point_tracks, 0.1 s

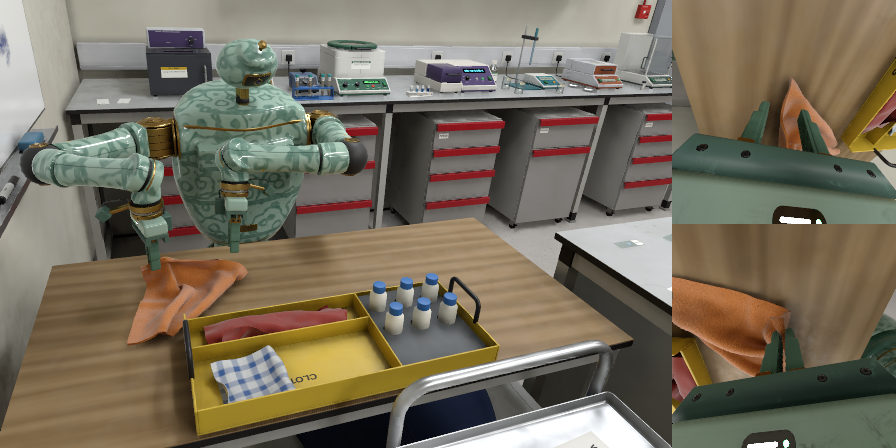R -404 87 1103, -5 89 44, -58 -39 72, 6. L -246 50 1191, -7 97 22, 29 23 -93, 41. Base. Camera 1462, 5 -90 -44
0: (146.6, 213.4, 1.050)
1: (155.1, 264.7, 1.094)
2: (151.4, 259.6, 1.112)
10: (233.8, 194.5, 1.165)
11: (233.8, 247.2, 1.163)
12: (231.3, 240.4, 1.219)
base: (0.000, 0.000, 0.000)

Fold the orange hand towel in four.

0: (146.6, 213.4, 1.050)
1: (155.0, 264.6, 1.094)
2: (151.5, 259.7, 1.112)
10: (229.2, 194.1, 1.162)
11: (233.8, 246.6, 1.165)
12: (230.4, 239.6, 1.221)
